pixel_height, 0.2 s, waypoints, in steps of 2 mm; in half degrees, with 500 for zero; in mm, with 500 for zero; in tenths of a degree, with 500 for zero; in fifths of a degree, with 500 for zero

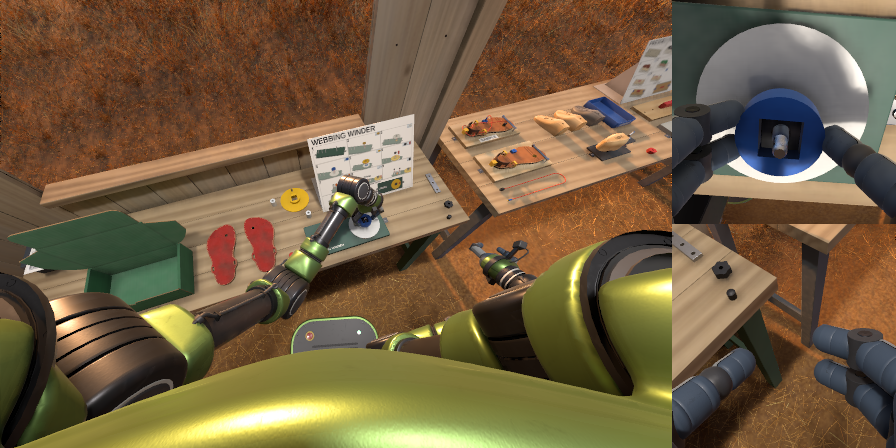R 459 644 253, 36 65 67, 88 0 -47, 34, tips 0 -26 145, 12 25 146, -12 25 146. L 114 771 431, -2 100 0, 95 2 30, 44, tips 0 30 145, 12 -31 147, -12 -32 147. Base. Head -4 62. Camera 1636, 0 88 47, 100 0 0

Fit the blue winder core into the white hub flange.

R488249496499499500500t500500500i500501500m500500500 L364220423500499499486t500484496i500514497m500514496 B500501500 E499500
